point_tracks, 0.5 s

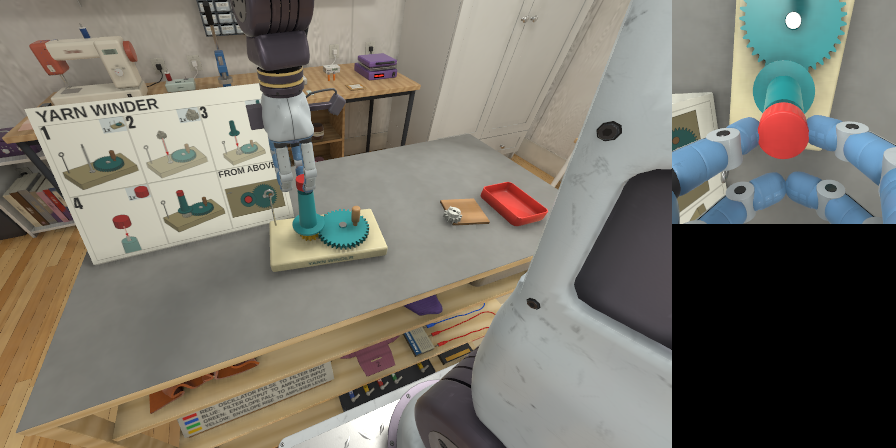R -73 -76 478, 0 72 69, 34 65 -68, 23, tips 18 -19 146, 18 19 146, -18 8 143, -18 -6 142. Camera 451, 0 -72 -69
0: (284.4, 110.9, 0.395)
1: (290.4, 173.3, 0.493)
2: (296.2, 186.6, 0.463)
3: (0.018, -0.019, 0.146)
4: (0.018, 0.019, 0.146)
5: (-0.018, 0.008, 0.143)
6: (-0.018, -0.006, 0.142)

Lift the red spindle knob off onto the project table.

0: (258.7, 125.1, 0.370)
1: (272.4, 190.0, 0.463)
2: (273.0, 200.1, 0.444)
3: (0.018, -0.006, 0.141)
4: (0.019, 0.000, 0.139)
5: (-0.018, 0.001, 0.139)
6: (-0.018, 0.000, 0.139)
